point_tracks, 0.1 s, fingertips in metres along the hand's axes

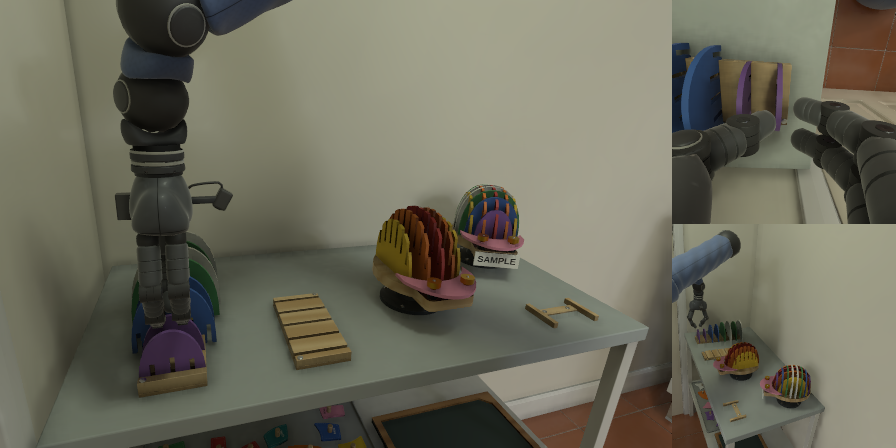R -220 108 541, -4 96 28, 32 28 -90, 14, tips 0 -19 176, 15 17 178, -15 17 178. Camera 1216, 5 -95 -32
0: (161.9, 217.1, 0.507)
1: (169.7, 298.6, 0.556)
2: (168.6, 310.2, 0.526)
3 thumb: (0.000, -0.019, 0.176)
4 index: (0.015, 0.017, 0.178)
5 middle: (-0.015, 0.017, 0.178)

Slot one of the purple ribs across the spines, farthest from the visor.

0: (161.4, 223.6, 0.511)
1: (169.3, 303.9, 0.560)
2: (168.1, 315.8, 0.529)
5 middle: (-0.015, 0.018, 0.178)
